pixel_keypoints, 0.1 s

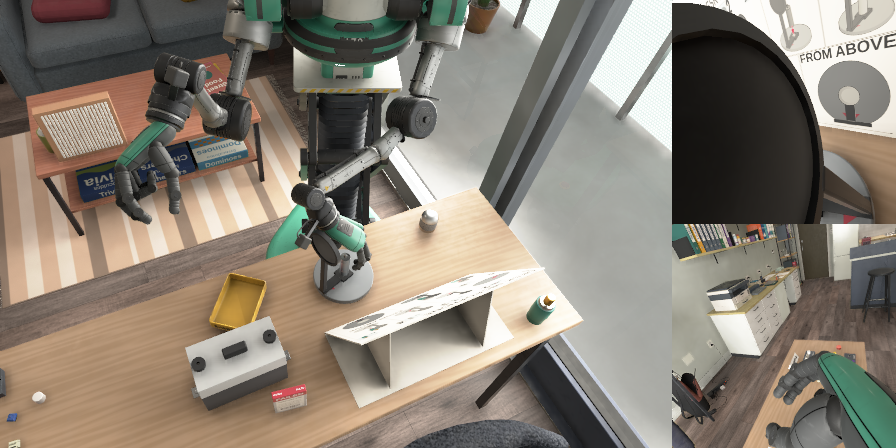R -275 -21 765, 31 94 14, -89 34 -31, 27, tips 15 26 125, 24 67 126, 7 68 126, -10 40 66, -21 39 59. L 26 91 1208, -5 59 80, -97 -23 11, 33, tips 15 -22 124, 24 -70 125, 7 -70 125, -10 -41 66, -21 -39 60. Base. Camera 1109, 4 -59 -80

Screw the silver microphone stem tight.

R295368500340470501307487499t500500500m500501500r500500500l500500500 L513512500501551500518557500t500495500i500503500m500504500r500500500l501500499 B500500500
